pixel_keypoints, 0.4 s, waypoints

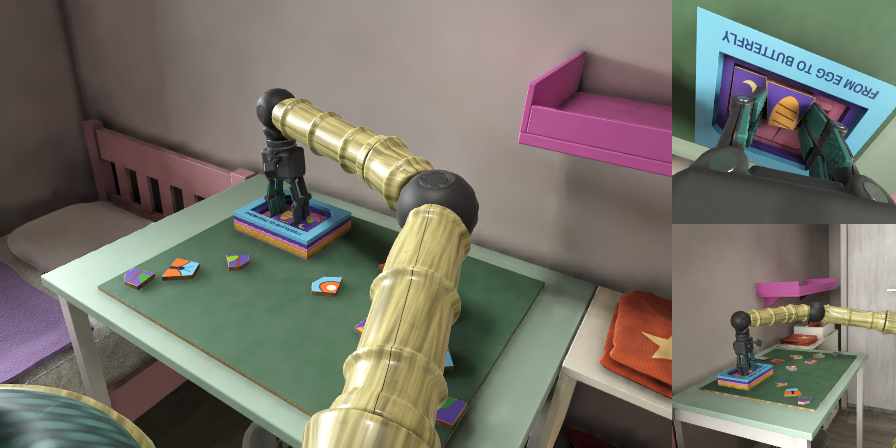R -105 -30 1196, 7 90 44, -84 -19 51, 53. Camera 619, 2 -87 -49

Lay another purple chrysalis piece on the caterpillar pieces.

R448406498469486496439476500
